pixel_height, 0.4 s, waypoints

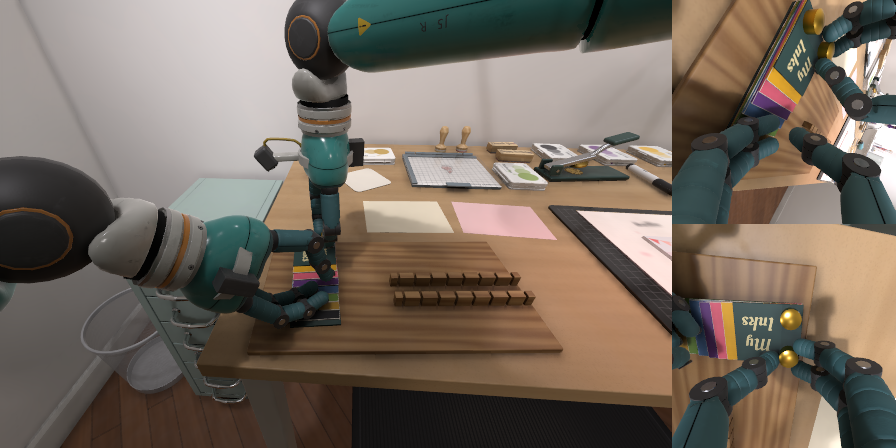R -12 242 325, 1 100 0, -15 0 99, 11, tips 0 -13 146, 12 17 147, -12 14 147. L -22 243 229, 65 64 40, 49 -76 43, 8, tips 0 13 145, 12 -12 147, -12 -12 147. Base. Head -1 35. Camera 286, 0 57 82, 100 0 0

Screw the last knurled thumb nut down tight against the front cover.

R325231045500600501489t500509496i500491497m500491496 L316283041500500500502t500500500i500495501m500499500 B500500500
